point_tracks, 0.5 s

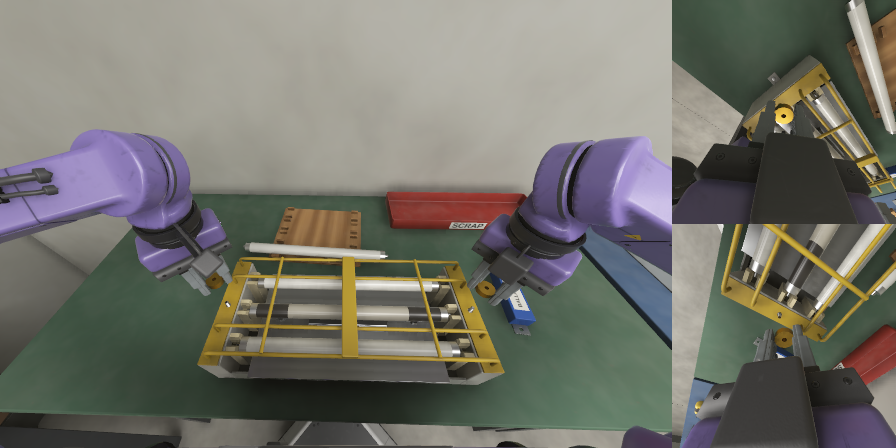R 246 104 371, 0 69 72, -63 -56 54, 26. L -205 93 383, 0 70 72, 79 -44 42, 26. Base. Head 0 46. Camera 490, 0 -70 -72
0: (531.4, 239.6, 0.285)
1: (500.0, 297.0, 0.359)
2: (472.4, 277.1, 0.384)
10: (177.6, 230.6, 0.296)
11: (226.7, 271.3, 0.392)
12: (199.1, 286.1, 0.373)
base: (0.000, 0.000, 0.000)
head: (-0.001, 0.799)

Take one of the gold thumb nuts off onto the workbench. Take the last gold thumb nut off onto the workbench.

0: (505.9, 206.6, 0.378)
1: (477.7, 254.5, 0.458)
2: (470.7, 247.0, 0.471)
10: (190.6, 211.3, 0.405)
11: (220.6, 251.0, 0.493)
12: (210.8, 252.9, 0.489)
head: (-0.003, 0.800)
